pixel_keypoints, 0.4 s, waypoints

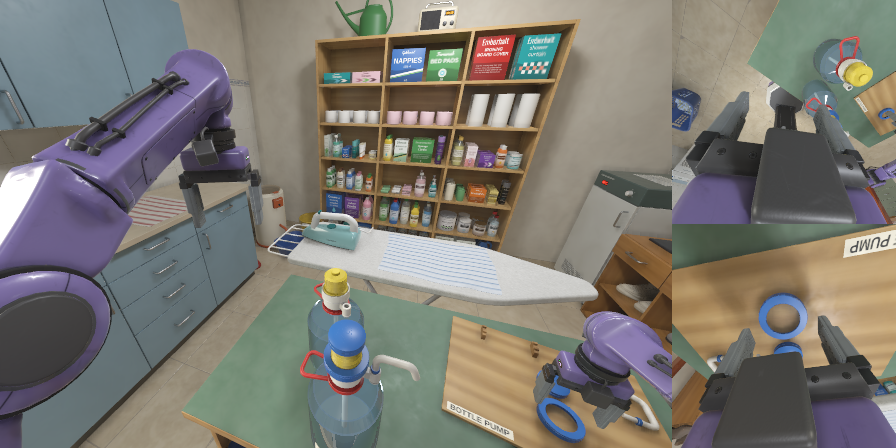R 490 383 519, 0 90 45, -90 -20 39, 92. L -196 -12 453, 0 90 44, 99 -5 11, 94. Base. Camera 639, 0 -90 -44

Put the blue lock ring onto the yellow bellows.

R747737535756808533692768530 L379389500 B500500500
